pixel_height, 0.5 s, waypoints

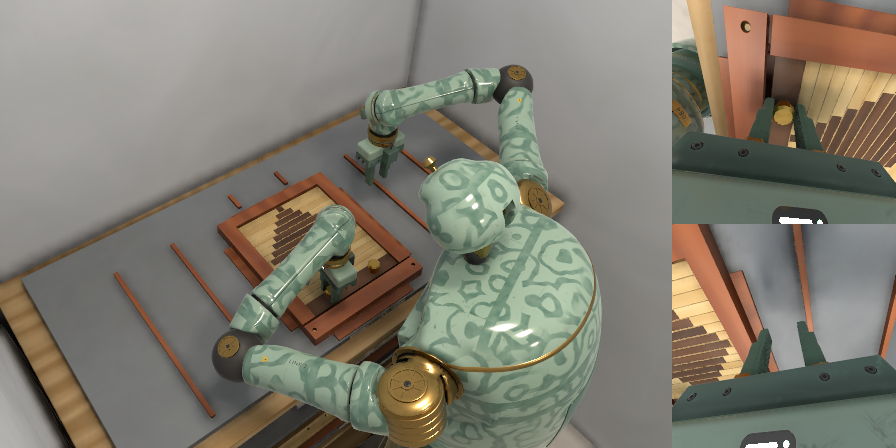R 149 1037 1053, 0 100 -1, 78 1 62, 35. L 40 1074 736, 1 100 0, -55 0 83, 27. Base. Camera 1137, 4 76 65, 100 -5 0

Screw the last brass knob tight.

R375175099 L330290063500459500515 B500500500
